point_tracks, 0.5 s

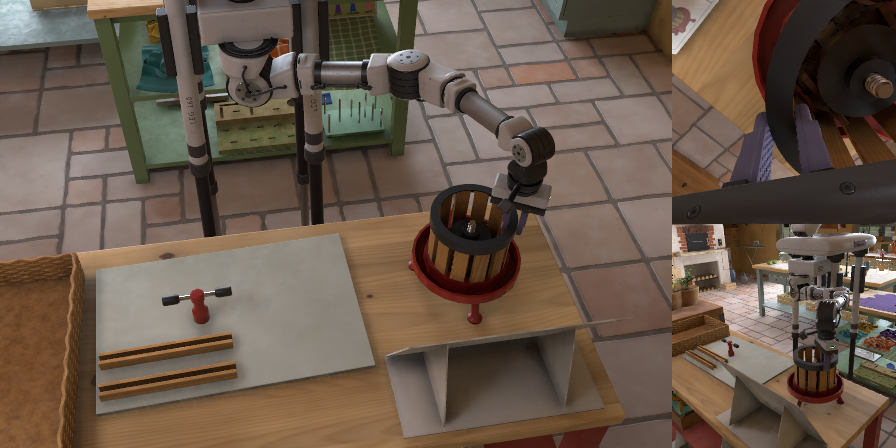R 373 5 1651, -1 68 74, -94 -26 23, 20. Base. Camera 1439, 0 -67 -74
0: (522.0, 184.9, 1.562)
1: (521.0, 227.8, 1.646)
2: (502.3, 223.0, 1.655)
base: (0.000, 0.000, 0.000)

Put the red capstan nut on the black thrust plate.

0: (522.3, 183.5, 1.559)
1: (524.7, 227.5, 1.641)
2: (498.6, 220.6, 1.654)
